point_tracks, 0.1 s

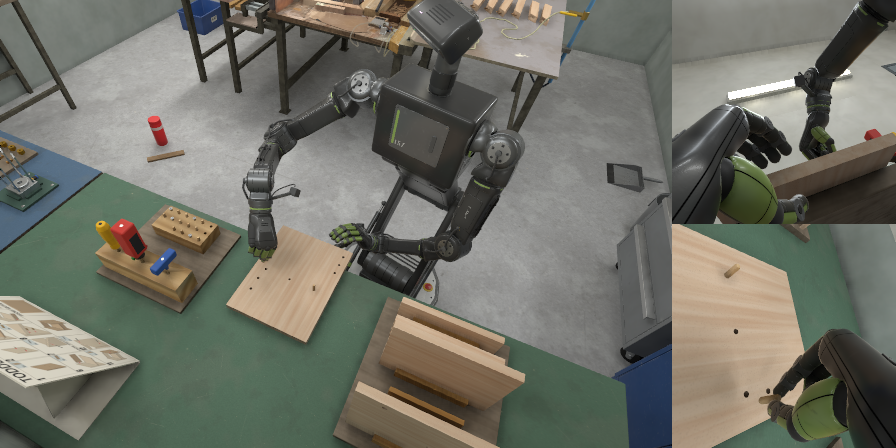R -211 93 1079, -30 68 67, 36 73 -58, 0, tips 15 37 124, 16 55 125, 7 44 63, -10 42 56, -22 42 51. L -9 57 1230, -86 33 -38, -5 70 71, 42, tips 15 -18 124, 20 -76 125, 4 -76 125, -12 -76 122, -27 -78 109. Base. Camera 1778, 6 -64 -77
0: (269.7, 227.1, 0.999)
1: (261.0, 252.4, 1.085)
2: (262.7, 257.8, 1.073)
3: (0.015, 0.037, 0.124)
4: (0.016, 0.055, 0.125)
5: (0.007, 0.044, 0.063)
6: (-0.010, 0.042, 0.056)
7: (-0.022, 0.042, 0.051)
10: (362.9, 228.2, 1.276)
11: (332.0, 246.6, 1.252)
12: (332.8, 234.0, 1.208)
13: (0.015, -0.018, 0.124)
14: (0.020, -0.076, 0.125)
15: (0.004, -0.076, 0.125)
16: (-0.012, -0.076, 0.122)
17: (-0.027, -0.078, 0.109)
base: (0.000, 0.000, 0.000)

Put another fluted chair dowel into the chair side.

0: (271.8, 231.0, 1.009)
1: (263.0, 255.9, 1.095)
2: (264.8, 261.2, 1.083)
3: (0.016, 0.046, 0.121)
4: (0.017, 0.046, 0.122)
5: (0.007, 0.044, 0.064)
6: (-0.010, 0.042, 0.057)
10: (362.8, 228.2, 1.276)
11: (332.0, 246.6, 1.252)
12: (332.8, 234.0, 1.208)
14: (0.021, -0.076, 0.125)
15: (0.004, -0.075, 0.125)
16: (-0.012, -0.077, 0.121)
base: (0.000, 0.000, -0.001)
